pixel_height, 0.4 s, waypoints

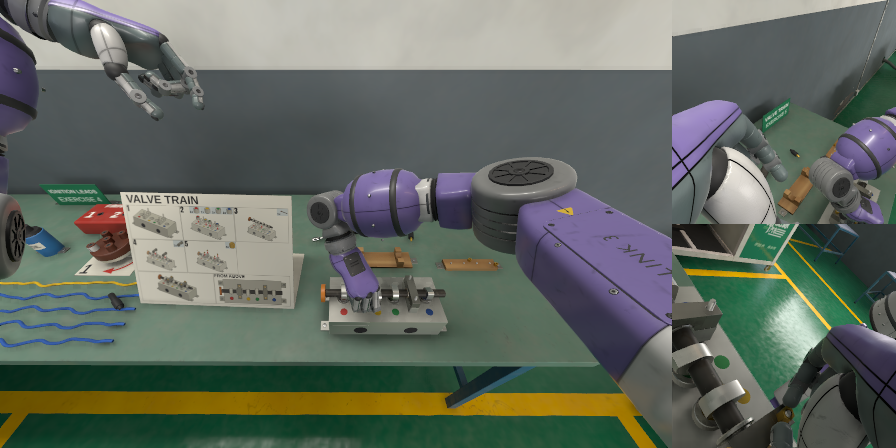R 56 467 257, 2 100 -5, 50 -5 -87, 6, tips 18 32 107, 18 62 108, 7 44 74, -10 40 66. L -224 87 345, 49 77 -40, -64 0 -77, 25, tips 15 -19 125, 15 -75 125, 6 -43 74, -10 -40 66. Base. Head 0 42. Camera 575, 0 67 74, 100 0 0

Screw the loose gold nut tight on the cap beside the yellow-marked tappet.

R360300109500500500494t500504500i500497499m500500500r500500499 L175103488500500500499t500500500i500500500m500500500r500500500 B500500500 E500500
